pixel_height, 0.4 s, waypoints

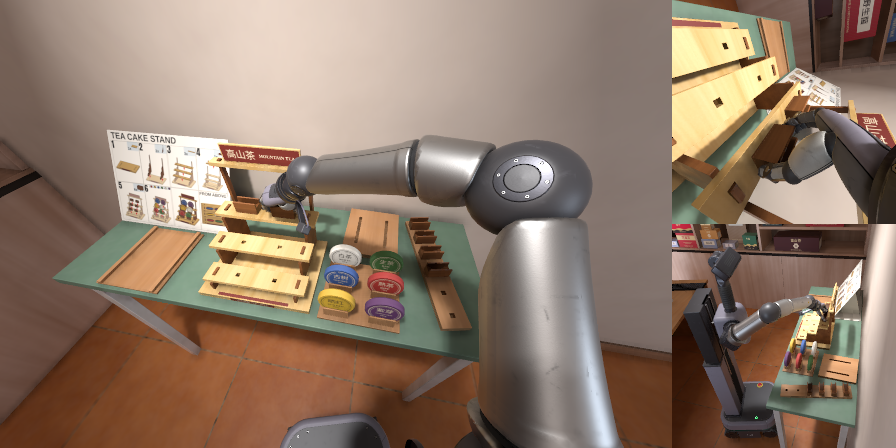R -132 378 430, 9 87 49, -98 1 18, 54, tips 12 8 105, 19 74 105, 5 74 105, -9 36 48. Base. Head -5 45. Camera 558, 0 71 71, 100 0 0

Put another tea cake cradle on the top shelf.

R283208181500500500504t500497500i500503500m500503500r500500500 B500500500 E500500
